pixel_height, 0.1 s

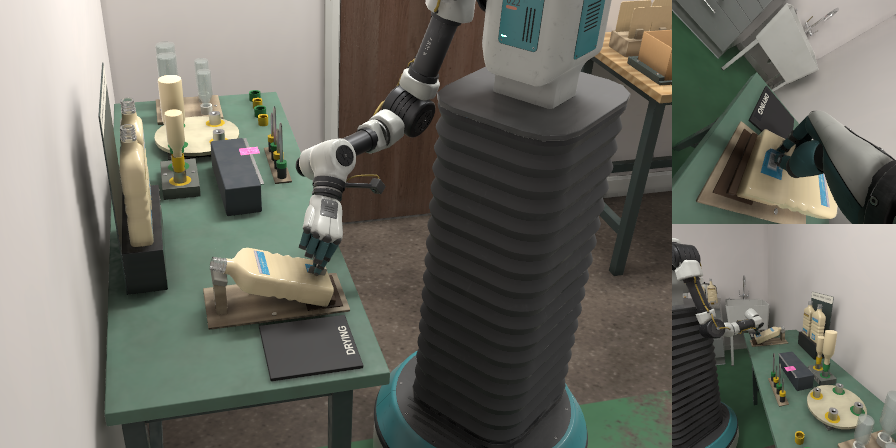R -26 909 1287, -31 93 -19, 14 -16 -98, 0, tips 15 40 124, 17 52 126, 6 44 68, -10 41 60, -22 40 55. Base. Camera 987, 1 53 85, 100 -1 0

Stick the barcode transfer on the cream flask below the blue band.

R316268073500500500500t500495500i500504500m500500500r500500500l500500500 B500500500
